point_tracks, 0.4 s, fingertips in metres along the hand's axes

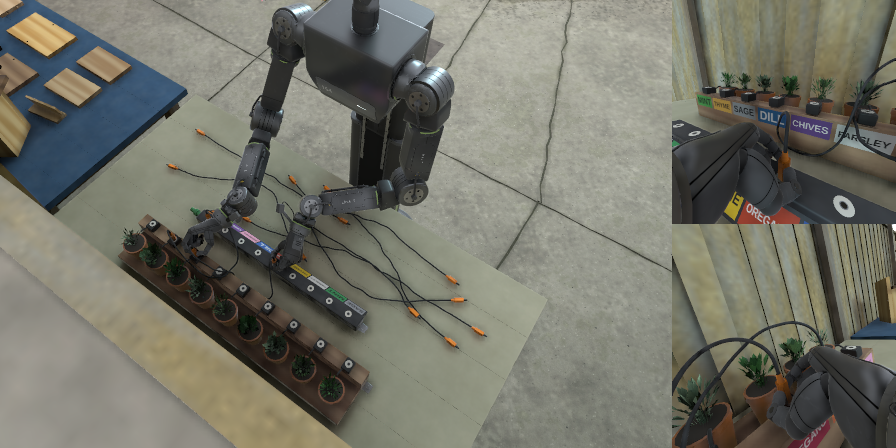R -394 89 1339, -20 98 -3, -97 -20 -14, 1, tips 18 30 89, 15 49 91, 5 38 53, -8 36 47, -19 36 43. L -183 117 1398, -68 55 48, -19 -77 61, 1, tips 19 -30 90, 16 -49 91, 5 -38 52, -8 -37 46, -19 -35 43. Base. Camera 1314, 0 -50 -87
0: (202.5, 212.9, 1.342)
1: (197.5, 255.7, 1.340)
2: (189.9, 254.3, 1.337)
3 thumb: (0.018, 0.030, 0.089)
4 index: (0.015, 0.049, 0.091)
5 middle: (0.005, 0.038, 0.053)
6 ring: (-0.008, 0.036, 0.047)
7 little: (-0.019, 0.036, 0.043)
10: (298.8, 240.9, 1.340)
11: (271.9, 260.0, 1.405)
12: (272.8, 266.0, 1.392)
13 thumb: (0.019, -0.030, 0.090)
14 index: (0.016, -0.049, 0.091)
15 middle: (0.005, -0.038, 0.052)
16 ring: (-0.008, -0.037, 0.046)
17 little: (-0.019, -0.035, 0.043)
base: (0.000, 0.000, 0.000)

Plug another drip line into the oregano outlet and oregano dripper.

0: (204.0, 215.0, 1.351)
1: (198.7, 257.4, 1.352)
2: (191.5, 256.0, 1.349)
3 thumb: (0.018, 0.051, 0.075)
4 index: (0.020, 0.029, 0.077)
6 ring: (-0.009, 0.037, 0.046)
7 little: (-0.018, 0.035, 0.042)
10: (298.2, 241.8, 1.350)
11: (273.0, 261.8, 1.416)
12: (273.7, 267.3, 1.403)
13 thumb: (0.018, -0.051, 0.075)
14 index: (0.021, -0.028, 0.075)
16 ring: (-0.008, -0.037, 0.047)
17 little: (-0.018, -0.035, 0.042)
